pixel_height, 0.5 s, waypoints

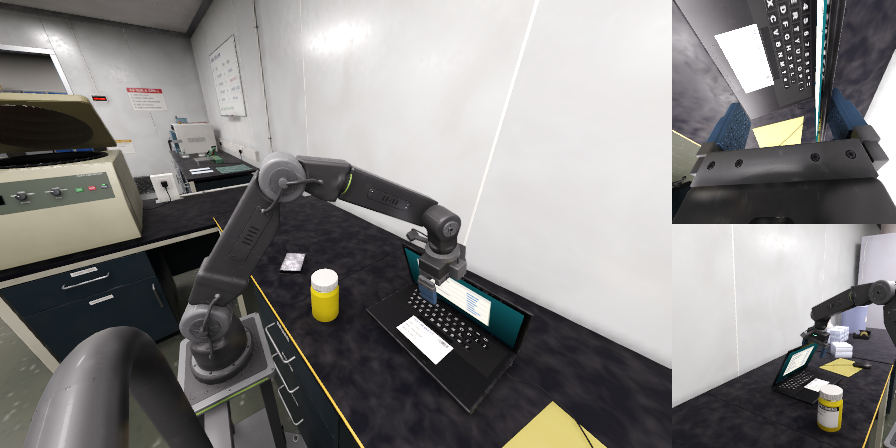R 262 376 428, 26 96 10, 80 -27 53, 94. Camera 567, 0 44 90, 100 0 0

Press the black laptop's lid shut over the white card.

R415319120492499518499
